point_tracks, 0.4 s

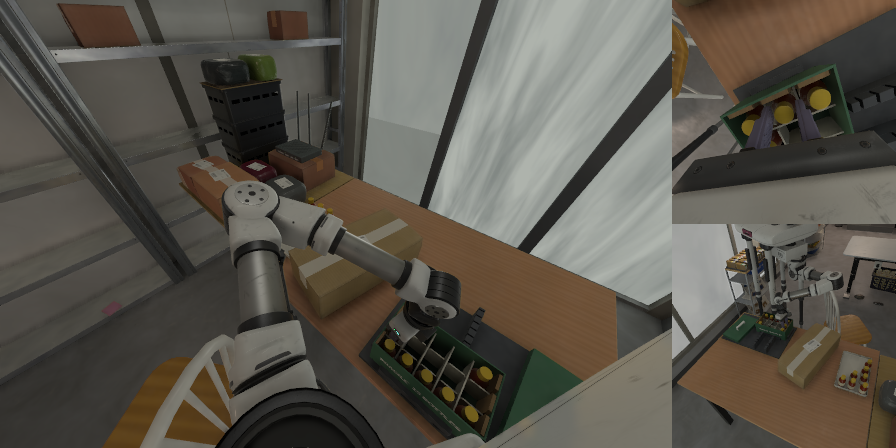R 161 268 563, -9 65 76, 81 -39 43, 32. Base. Head -21 41. Camera 668, 0 -75 -66
0: (416.6, 313.4, 0.473)
1: (391.8, 335.9, 0.552)
2: (406.0, 323.8, 0.575)
base: (0.000, 0.000, 0.000)
head: (-0.359, 0.722)

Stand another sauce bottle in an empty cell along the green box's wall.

0: (417.7, 303.3, 0.454)
1: (391.2, 328.6, 0.533)
2: (407.2, 315.5, 0.556)
head: (-0.356, 0.722)
